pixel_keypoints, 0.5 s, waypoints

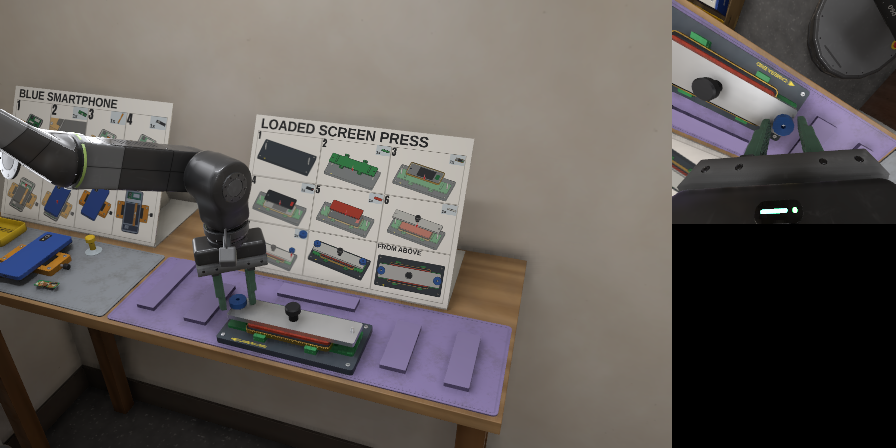R -167 126 993, 3 85 52, -96 16 -21, 38. Base. Camera 677, -3 -85 -52

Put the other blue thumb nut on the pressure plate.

R392521500409594517394626483 B500500500
